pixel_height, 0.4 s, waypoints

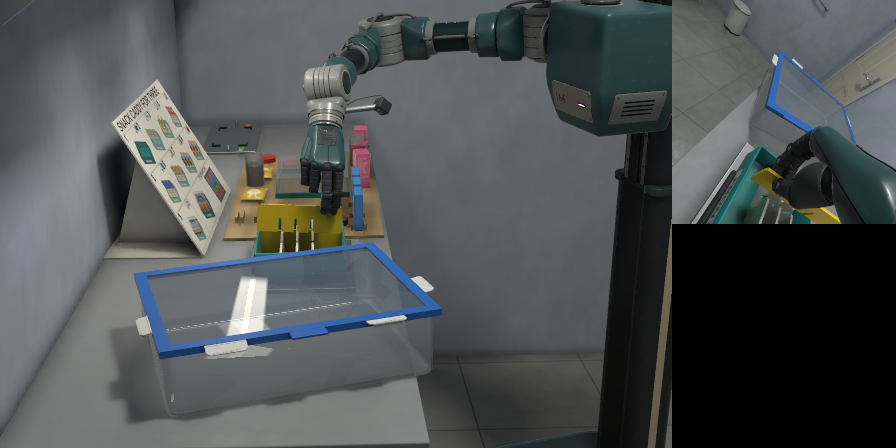R -21 515 1565, -10 99 -3, 4 -2 -100, 0, tips 15 41 125, 24 55 125, 7 54 126, -10 43 56, -22 42 51. Base. Camera 644, -1 33 94, 100 2 0

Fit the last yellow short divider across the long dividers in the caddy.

R329213113500500500500t502519492i498491497m498490495r500500500l501499501 B500500500
